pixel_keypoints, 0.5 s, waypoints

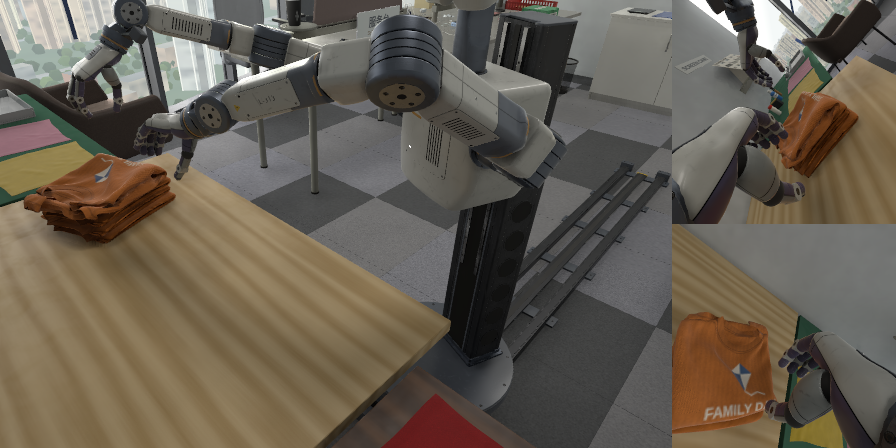R -533 -261 1053, -5 83 56, -80 30 -52, 46, tips 15 16 124, 21 77 125, 4 78 125, -13 78 122, -27 80 109. L -335 -125 920, -43 73 53, 69 65 -33, 62, tips 15 -8 125, 21 -85 126, 4 -86 125, -12 -86 122, -28 -88 110. Base. Camera 1387, 0 -84 -55

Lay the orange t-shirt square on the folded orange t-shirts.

R265237532294312534257321524t500490500i500510500m501510500r500510500l500509500 L351322498351422493324381502t500507500i500493500m500493500r500494500l500494498 B500500500
